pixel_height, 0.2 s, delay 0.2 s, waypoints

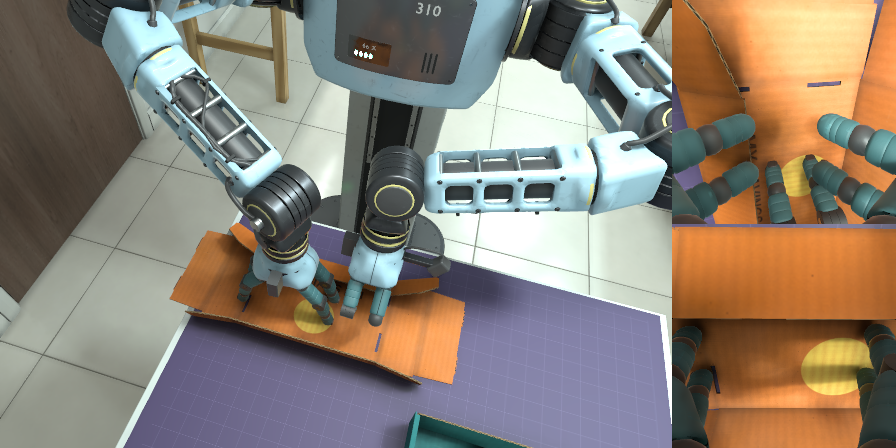R -40 664 350, 0 100 0, 96 -1 -27, 112, tips 19 -66 131, 19 65 132, -19 66 131, -19 -65 131. L 75 649 331, -7 98 -21, -28 -22 -93, 36, tips 19 27 112, 19 -25 110, -19 -25 110, -19 27 112. Base. Camera 677, 4 81 59, 100 -5 0

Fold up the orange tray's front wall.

R288297003501501500499t500499500i500501499m500497500r500503501 L373292047499500500517t500502501i500473508m500476509r500502502 B500500500
